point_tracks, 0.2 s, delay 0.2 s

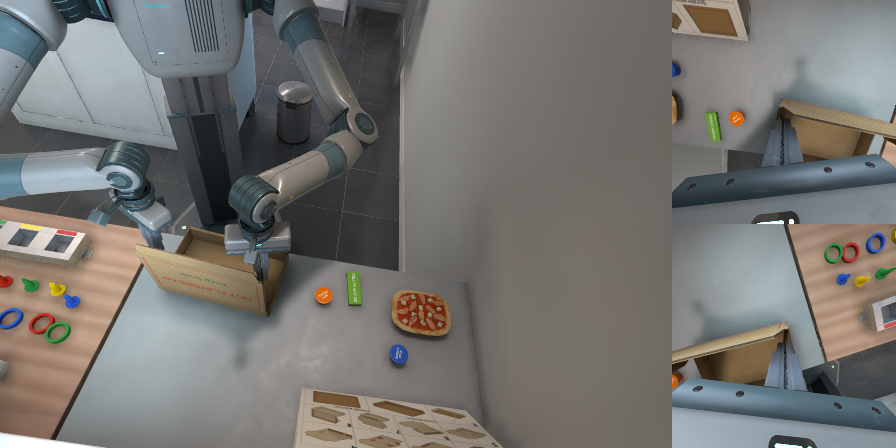R -430 55 839, -17 62 76, -82 -52 24, 2. L -175 119 832, -10 63 77, -98 6 -18, 2. Base. Camera 1757, 12 -59 -80
0: (143.0, 213.8, 0.747)
1: (158.6, 248.4, 0.836)
2: (152.2, 243.5, 0.842)
10: (258.2, 243.3, 0.739)
11: (256.7, 273.4, 0.830)
12: (266.2, 272.7, 0.834)
base: (0.000, 0.000, 0.000)

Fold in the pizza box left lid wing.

0: (149.2, 223.8, 0.734)
1: (160.4, 257.3, 0.823)
2: (159.8, 250.2, 0.833)
10: (242.4, 248.4, 0.729)
11: (246.6, 279.9, 0.818)
12: (253.6, 274.7, 0.828)
